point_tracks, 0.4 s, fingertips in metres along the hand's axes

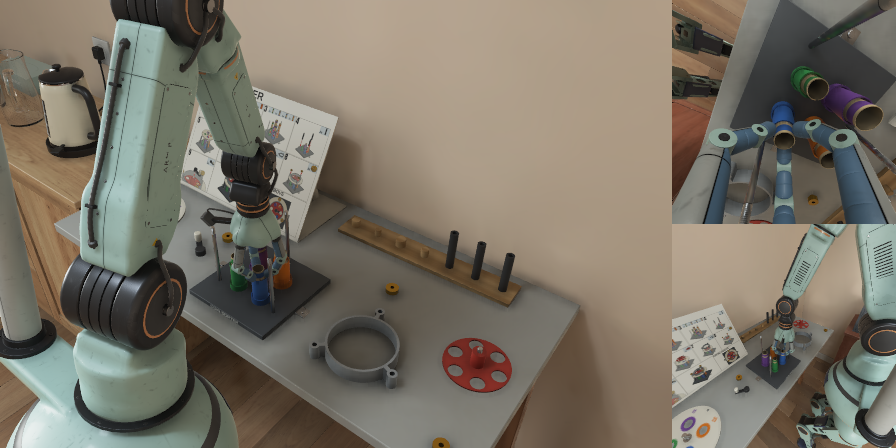R -151 91 1150, -1 79 61, 64 -47 61, 21, tips 0 -19 146, 17 10 146, -15 9 147. Base. Camera 847, 1 -80 -59
0: (253.6, 220.8, 1.076)
1: (250.5, 274.7, 1.137)
2: (265.5, 264.0, 1.162)
3 thumb: (0.000, -0.019, 0.146)
4 index: (0.017, 0.010, 0.146)
5 middle: (-0.015, 0.009, 0.147)
base: (0.000, 0.000, 0.000)

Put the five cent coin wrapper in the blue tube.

0: (253.7, 220.8, 1.076)
1: (248.0, 276.4, 1.133)
2: (267.9, 262.2, 1.166)
3 thumb: (0.000, -0.024, 0.146)
4 index: (0.021, 0.012, 0.146)
5 middle: (-0.022, 0.013, 0.147)
